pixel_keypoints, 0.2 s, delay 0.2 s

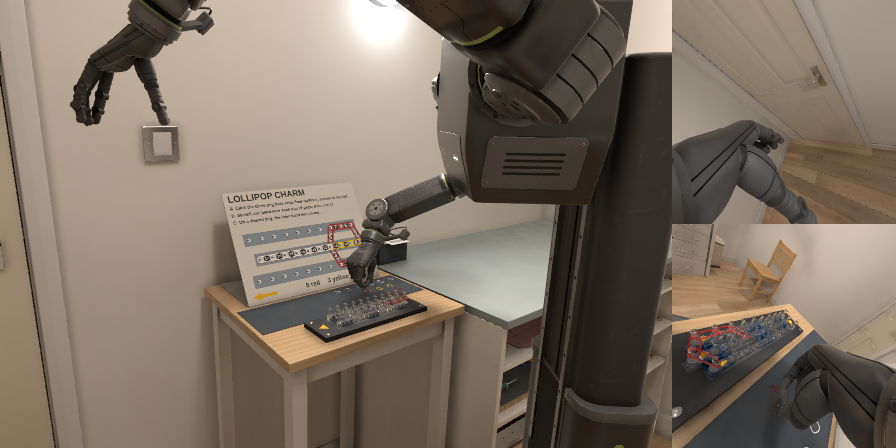R 75 165 1182, 4 98 18, -66 17 -74, 0, tips 14 36 92, 16 44 93, 6 37 53, -8 36 47, -18 35 43. L -281 -144 620, -1 97 23, 100 3 -7, 81, tips 13 10 103, 18 -89 104, 3 -89 105, -11 -90 102, -24 -88 86. Base. Camera 466, 1 -97 -23

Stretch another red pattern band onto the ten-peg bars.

R531516485535583485531586486t502508495i502492495m500500500r500499501l500499501 L284198500 B500500500
